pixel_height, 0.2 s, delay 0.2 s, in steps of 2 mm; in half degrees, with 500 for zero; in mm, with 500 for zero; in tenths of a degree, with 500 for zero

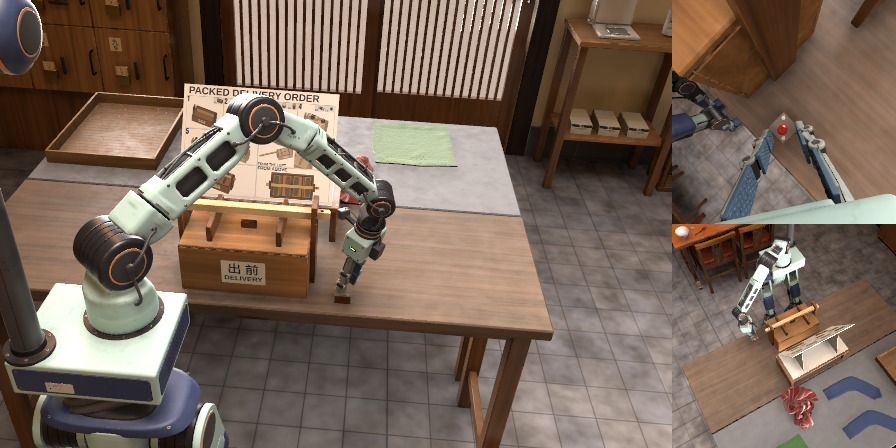R 77 1071 1271, -20 97 13, 56 0 83, 40. Base. Camera 1931, 3 58 82, 100 -5 0

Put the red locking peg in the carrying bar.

R346281429500500500460 B500500500
